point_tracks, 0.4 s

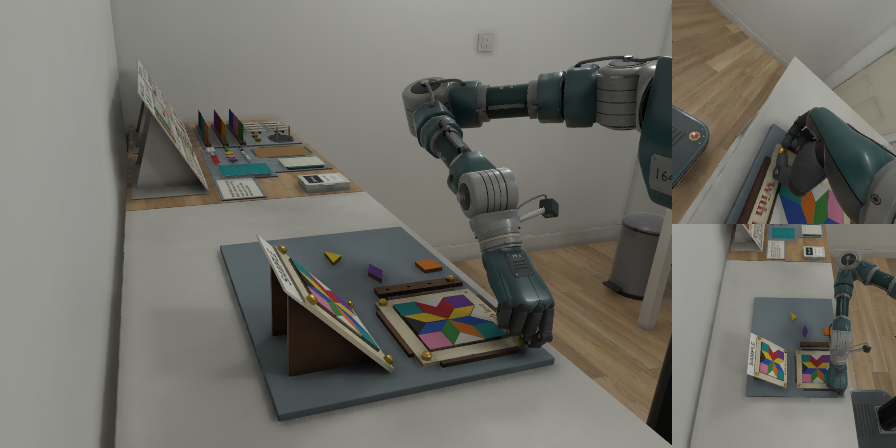R 269 171 807, -2 93 37, 32 35 -88, 3, tips 18 33 107, 18 57 109, 7 45 63, -10 43 56, -22 42 51. Base. Camera 1287, 2 -93 -37
0: (532.0, 266.1, 0.764)
1: (514.8, 336.3, 0.817)
2: (524.4, 344.7, 0.797)
3: (0.018, 0.033, 0.107)
4: (0.018, 0.057, 0.109)
5: (0.007, 0.045, 0.063)
6: (-0.010, 0.043, 0.056)
7: (-0.022, 0.042, 0.051)
base: (0.000, 0.000, 0.000)

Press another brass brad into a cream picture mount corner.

0: (531.7, 266.6, 0.764)
1: (512.9, 335.3, 0.821)
2: (525.9, 346.7, 0.794)
3: (0.018, 0.027, 0.107)
4: (0.017, 0.063, 0.109)
5: (0.007, 0.045, 0.064)
6: (-0.010, 0.043, 0.057)
